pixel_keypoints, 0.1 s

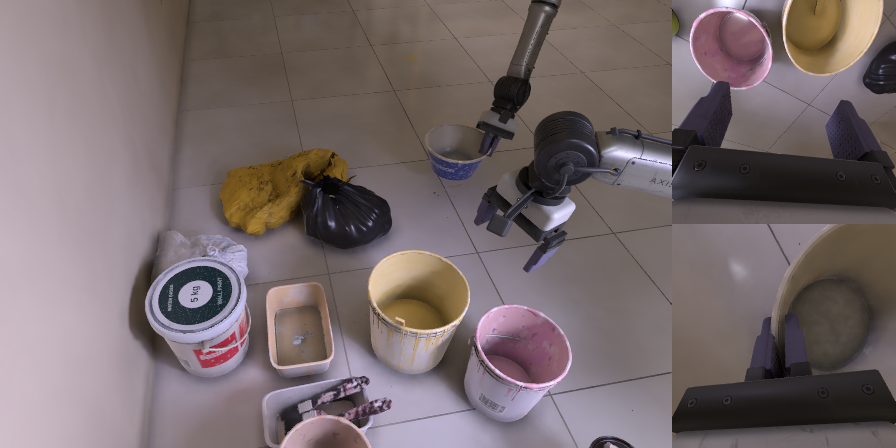R 423 -206 1330, -34 91 22, -94 -34 -5, 7. L 268 21 726, -13 68 73, -55 -66 52, 94. Base. Camera 953, 0 -70 -71

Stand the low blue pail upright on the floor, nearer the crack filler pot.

R666347522650407524644403525 L706433500 B500500500
